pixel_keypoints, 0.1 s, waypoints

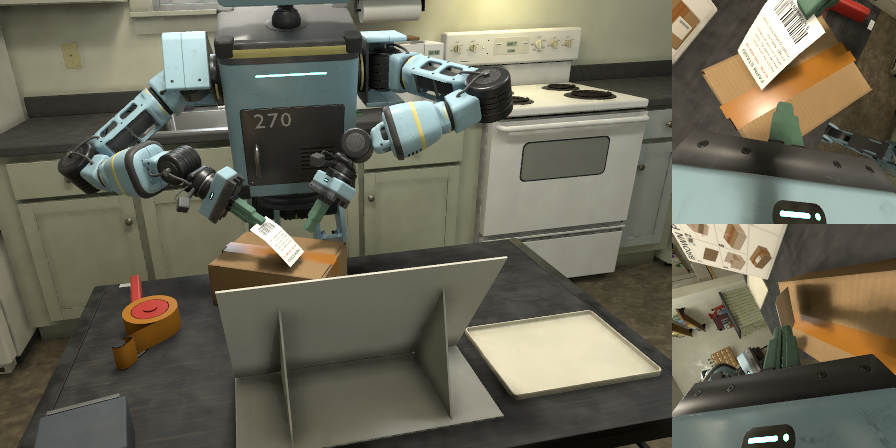R -165 -6 1096, 82 58 -5, -48 73 49, 0. L -59 4 1159, -51 86 3, -49 -32 81, 0. Base. Camera 1362, -3 -92 -39

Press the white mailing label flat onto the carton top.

R376466513422510515420518512 L500433501470498502476505498 B500500500
